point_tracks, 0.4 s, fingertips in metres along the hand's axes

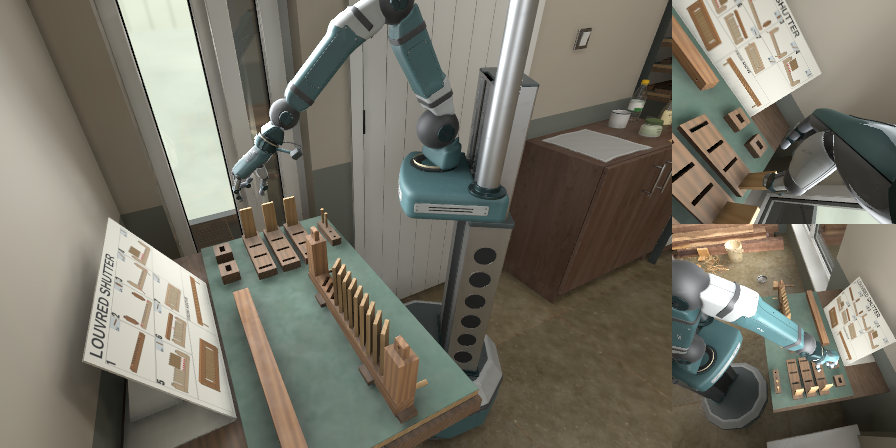R -233 -81 971, -7 71 70, -86 31 -40, 29, tips 15 17 124, 15 77 126, 6 43 74. Base. Camera 649, -5 -85 -53
0: (245.7, 156.6, 0.887)
1: (258.7, 191.2, 0.981)
2: (241.7, 196.0, 0.961)
3 thumb: (0.015, 0.017, 0.124)
4 index: (0.015, 0.077, 0.126)
5 middle: (0.006, 0.043, 0.074)
base: (0.000, 0.000, 0.000)

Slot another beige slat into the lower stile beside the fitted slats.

0: (236.8, 164.2, 0.945)
1: (250.6, 196.0, 1.038)
2: (234.1, 200.1, 1.022)
3 thumb: (0.015, 0.016, 0.124)
5 middle: (0.006, 0.043, 0.073)
